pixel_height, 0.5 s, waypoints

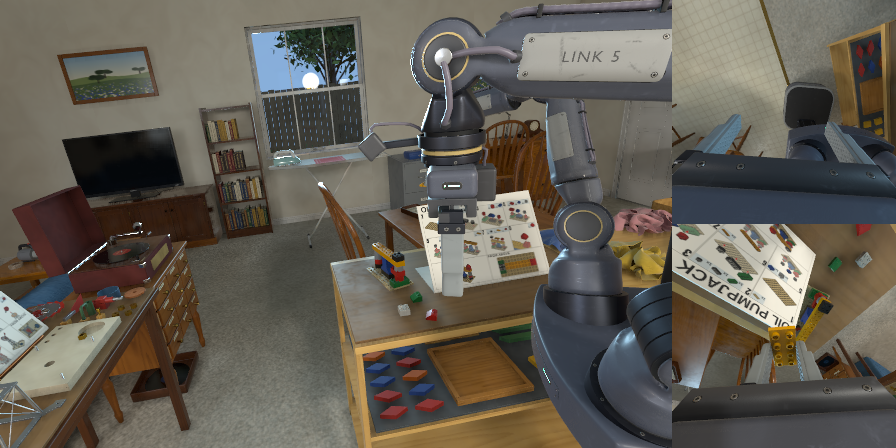R 290 298 1194, -20 96 18, -66 0 -75, 31. L 119 199 397, 0 100 0, 28 0 96, 110. Base. Camera 661, -4 33 94, 99 11 0

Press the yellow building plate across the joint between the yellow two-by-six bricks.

R401208284500534500469 L450259462500500500500 B500500500
